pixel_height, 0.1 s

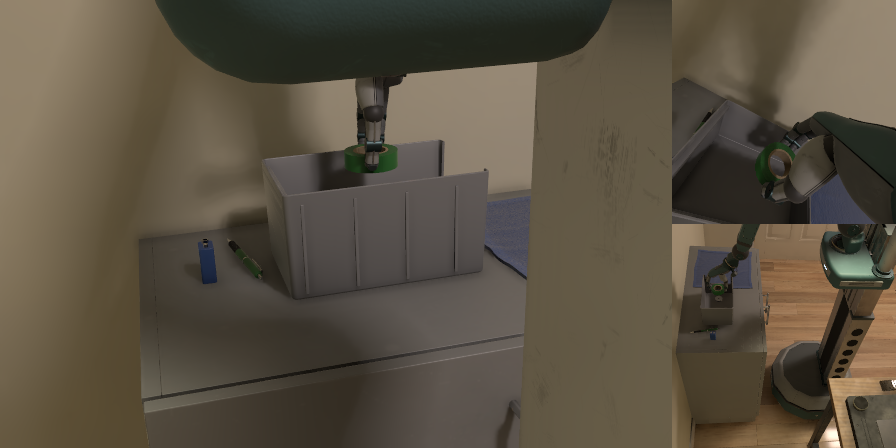R 28 239 857, -11 99 -6, 0 6 100, 55, tips 14 11 124, 21 81 125, 4 81 125. Camera 382, -2 36 93, 100 5 0

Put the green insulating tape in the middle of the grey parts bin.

R371189095500500500485t500514499i500492499m500494499
